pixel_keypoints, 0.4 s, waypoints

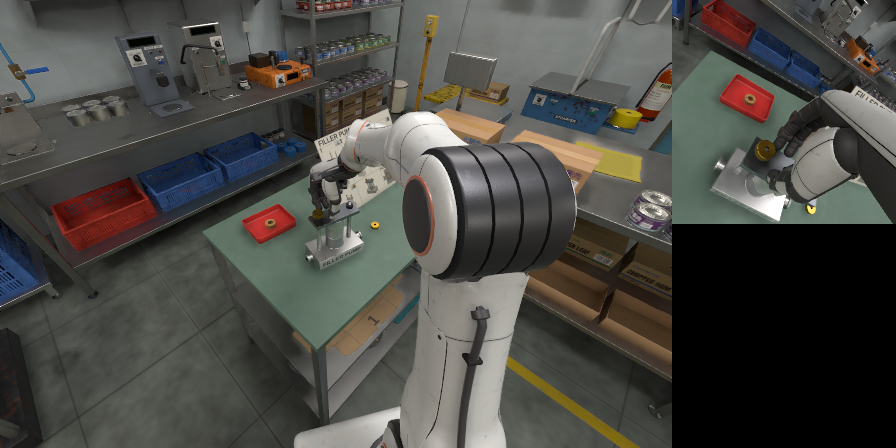R -27 -44 860, -1 75 67, -53 -57 63, 30, tips 22 40 177, 34 91 178, 9 92 178, -14 57 94, -31 55 84. Base. Head -13 42. Camera 743, 0 -74 -67

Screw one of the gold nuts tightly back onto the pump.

R483423500489484497480468504t500500500i500501500m500500500r500500499l500500500 E500500
